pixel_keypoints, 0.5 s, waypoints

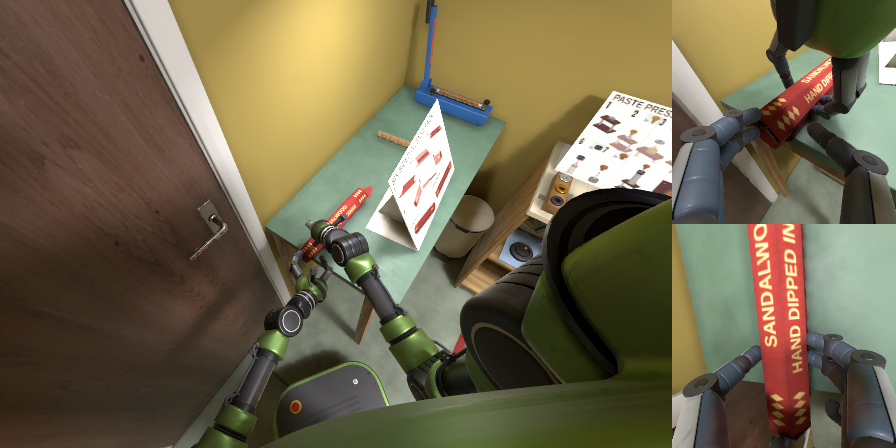R -48 44 927, -13 13 98, 74 67 1, 45, tips 0 -31 145, 12 31 146, -12 30 147. L -78 107 880, -8 -64 76, 97 13 21, 51, tips 0 34 145, 12 -33 147, -12 -34 147. Base. Head -20 57. Camera 1660, 0 -54 -84

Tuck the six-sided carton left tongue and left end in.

R488513500479511500490526500t500508498i500493499m500493499 L475596499484550498465548501t500500500i500500500m500503500 B500500500 E499500
